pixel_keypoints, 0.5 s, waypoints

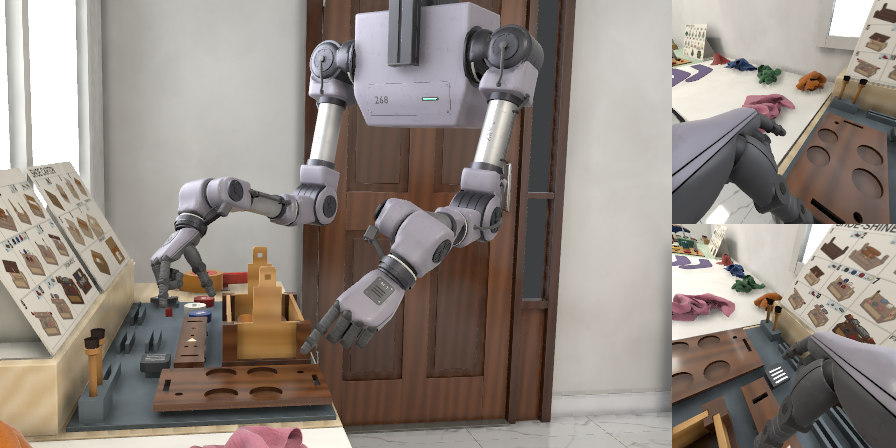R -288 140 1315, 27 96 -10, -68 11 -72, 71, tips 15 -12 123, 26 105 124, 5 43 74, -11 40 66, -27 38 59. L -9 186 1096, -47 78 41, 49 -16 86, 71, tips 15 12 123, 26 -105 125, 5 -43 75, -11 -40 66, -27 -38 59. Base. Camera 438, 2 -99 -12

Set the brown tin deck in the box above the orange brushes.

R331531483361616478330627488t500515501i499486501m500500500r500500500l500500500 L530615503504685495482707510t500484501i499510501m500500500r500500500l500500500
